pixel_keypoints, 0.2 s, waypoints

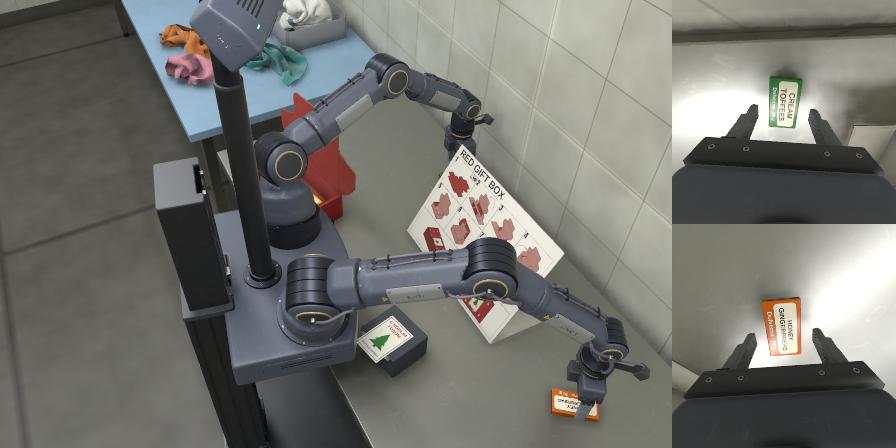R 535 378 1408, 3 69 72, -22 71 -67, 81. L 367 -178 1945, 3 69 72, 31 68 -66, 73. Base. Camera 2127, -3 -69 -72

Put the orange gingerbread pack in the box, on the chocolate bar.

R752722514737734513739795514 L622376510625436510613407509 B501499500
